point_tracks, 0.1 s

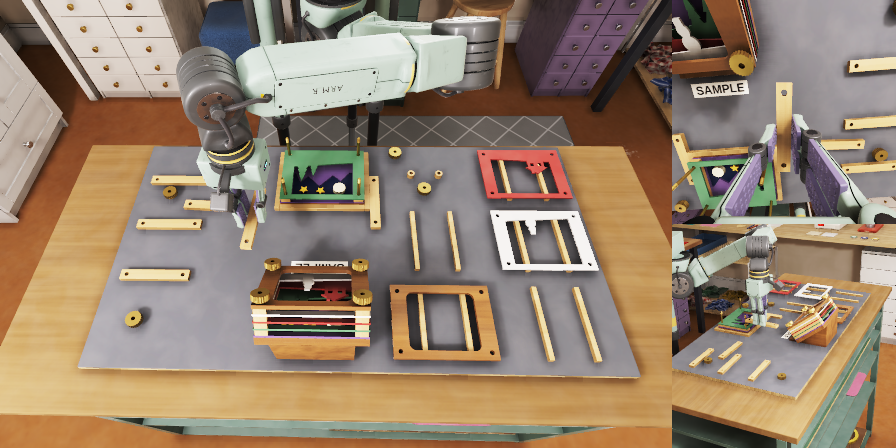R -139 -20 658, 1 54 84, -99 -8 6, 17. Base. Camera 1508, -2 -53 -85
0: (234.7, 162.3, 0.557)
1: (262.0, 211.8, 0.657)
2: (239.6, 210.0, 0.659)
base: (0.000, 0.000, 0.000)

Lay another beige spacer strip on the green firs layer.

0: (246.6, 128.4, 0.569)
1: (270.4, 181.2, 0.670)
2: (251.7, 180.4, 0.671)
